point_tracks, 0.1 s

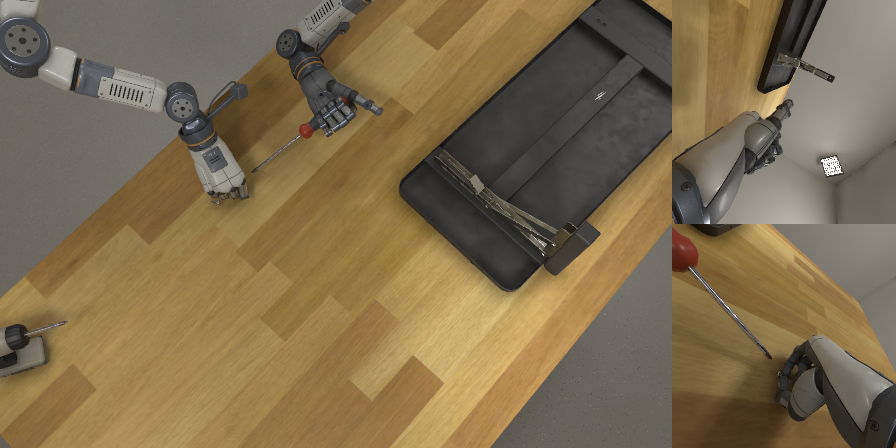R -198 -74 1314, 4 33 94, 51 81 -30, 0, tips 17 37 106, 19 52 107, 6 44 66, -9 40 59, -21 39 54. L 13 -191 1188, 9 52 -85, -62 -64 -45, 0, tips 66 -95 80, 22 -36 65, 5 -33 66, -12 -32 67, -28 -38 70. Camera 1205, -3 -33 -94
0: (223.8, 160.9, 1.201)
1: (233.3, 182.0, 1.317)
2: (238.0, 189.9, 1.311)
3: (0.017, 0.037, 0.106)
4: (0.019, 0.052, 0.107)
5: (0.006, 0.044, 0.066)
6: (-0.009, 0.040, 0.059)
7: (-0.021, 0.039, 0.054)
10: (336.3, 93.3, 1.290)
11: (338.6, 112.8, 1.183)
12: (345.5, 120.7, 1.193)
13: (0.066, -0.095, 0.080)
14: (0.022, -0.036, 0.065)
15: (0.005, -0.033, 0.066)
16: (-0.012, -0.032, 0.067)
17: (-0.028, -0.038, 0.070)

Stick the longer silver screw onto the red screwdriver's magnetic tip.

0: (219.9, 161.5, 1.198)
1: (233.2, 181.4, 1.315)
2: (237.9, 189.5, 1.309)
3: (0.018, 0.041, 0.104)
4: (0.019, 0.048, 0.105)
5: (0.006, 0.045, 0.064)
6: (-0.010, 0.041, 0.058)
7: (-0.021, 0.040, 0.053)
10: (336.2, 93.2, 1.290)
11: (338.6, 112.8, 1.183)
12: (345.4, 120.7, 1.192)
13: (0.064, -0.096, 0.080)
14: (0.022, -0.039, 0.059)
15: (0.005, -0.037, 0.060)
16: (-0.011, -0.033, 0.062)
17: (-0.028, -0.038, 0.069)
